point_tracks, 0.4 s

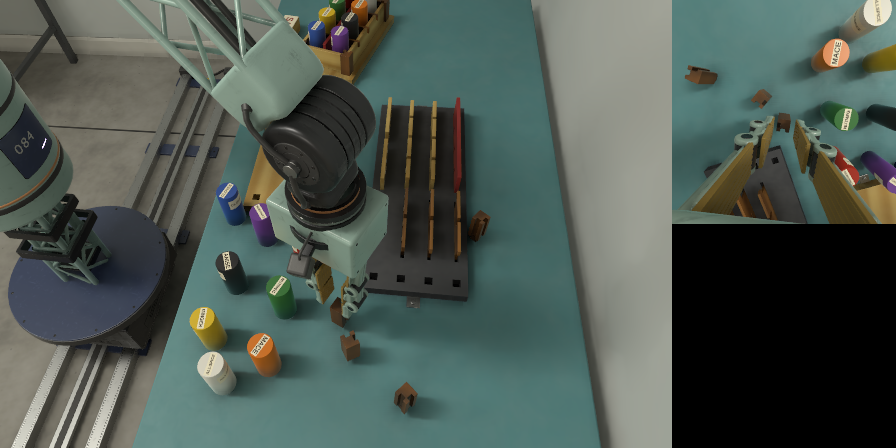R 2 107 768, 5 57 82, -84 -42 35, 34. Camera 775, -5 -57 -82
0: (331.8, 252.3, 0.670)
1: (351.5, 302.4, 0.759)
2: (321.7, 285.7, 0.778)

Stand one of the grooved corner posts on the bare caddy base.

0: (332.6, 253.8, 0.676)
1: (352.1, 303.6, 0.765)
2: (322.7, 287.1, 0.783)
